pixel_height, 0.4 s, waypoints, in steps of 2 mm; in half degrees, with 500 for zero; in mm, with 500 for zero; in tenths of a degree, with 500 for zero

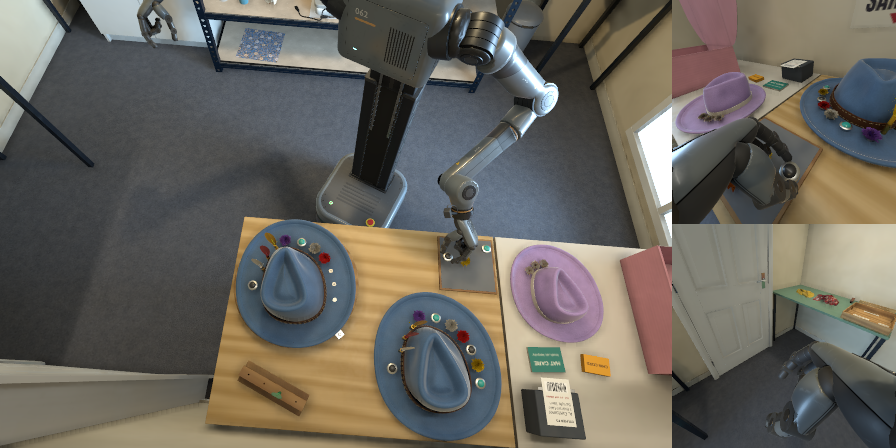R -520 832 985, 27 86 -42, -92 10 -38, 31, tips 17 14 123, 26 79 125, 6 44 75, -13 40 67. L 398 1055 350, -37 86 -34, -79 -10 60, 13, tips 16 -25 124, 25 -67 125, 6 -44 68, -13 -41 61. Base. Camera 1963, 3 92 39, 100 -4 0

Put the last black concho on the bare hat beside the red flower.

R162039565t500500500i500499500m500500500r500500500 L424257462500531500487t502495499i500505499m500500501r500500500 B500500500
